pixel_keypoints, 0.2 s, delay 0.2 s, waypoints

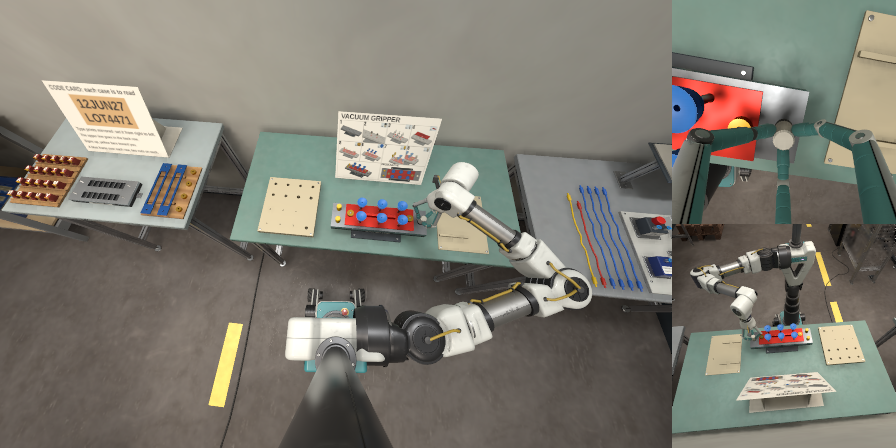R 356 -21 913, 1 37 93, 90 41 -17, 20, tips 0 -17 199, 14 8 199, -15 7 199. Base. Camera 957, -1 -36 -93

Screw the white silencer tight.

R598472499579490497592492501t500496500i503501500m498501500 B500500500
